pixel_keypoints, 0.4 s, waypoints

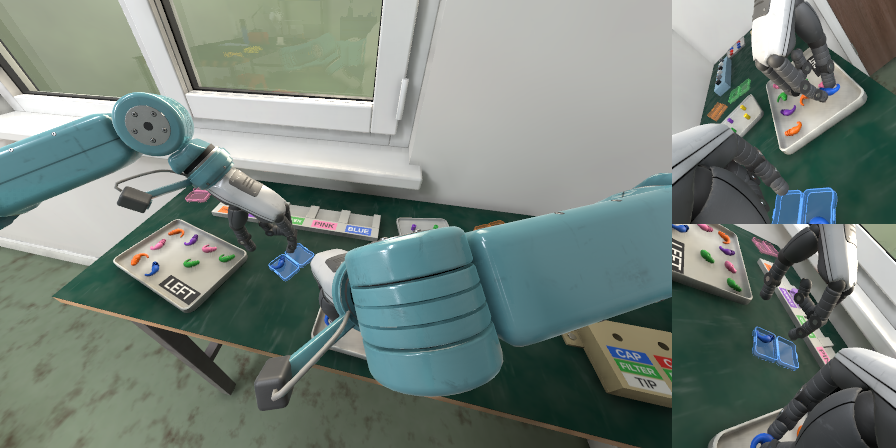R -4 121 330, 0 74 67, -31 -64 70, 0, tips 15 37 124, 16 57 126, 7 44 68. L -112 38 403, -1 73 68, -100 -4 4, 34, tips 15 -13 124, 15 -81 125, 7 -43 74. Base. Camera 357, 0 -74 -67

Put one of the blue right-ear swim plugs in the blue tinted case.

R458468594468573567465554575t501508498i501493498m500501497 L381443441387534453423537452t500505500i501497500m500500499 B500500500
